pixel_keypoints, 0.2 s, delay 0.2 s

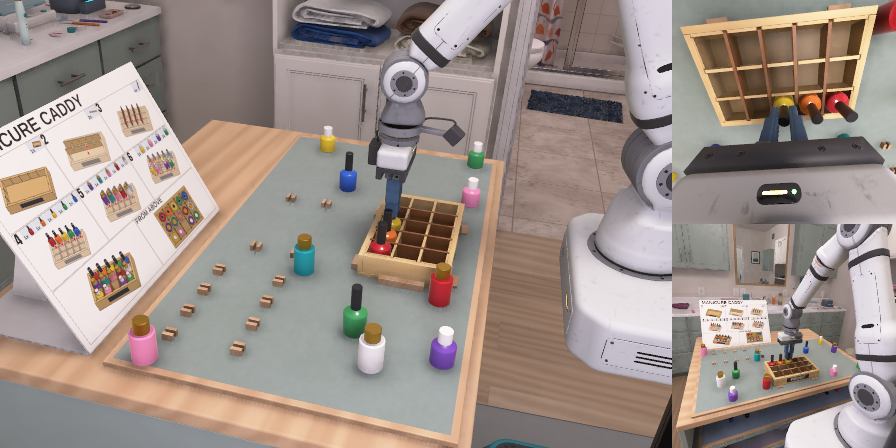R 94 -28 1105, -4 87 50, -26 47 -84, 14. Base. Camera 601, 4 -87 -50

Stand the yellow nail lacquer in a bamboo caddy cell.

R561375501557465505552483496 B500500500
